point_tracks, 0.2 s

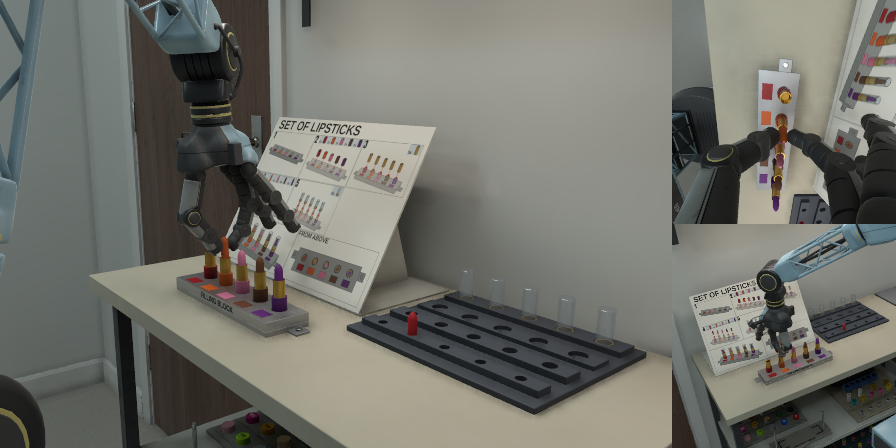R -173 22 1013, 6 97 25, 75 -21 62, 8, tips 0 -17 176, 30 106 171, 0 14 178, -30 111 168. Camera 327, 0 -98 -21
0: (215.1, 160.3, 0.982)
1: (215.2, 239.0, 1.004)
2: (230.8, 235.0, 1.021)
3: (0.000, -0.017, 0.176)
4: (0.030, 0.106, 0.171)
5: (0.000, 0.014, 0.178)
6: (-0.030, 0.111, 0.168)

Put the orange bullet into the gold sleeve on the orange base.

0: (215.1, 163.8, 0.983)
1: (217.5, 241.8, 1.007)
2: (228.6, 238.9, 1.019)
3: (0.000, -0.013, 0.174)
5: (0.000, 0.007, 0.175)
6: (-0.030, 0.112, 0.168)
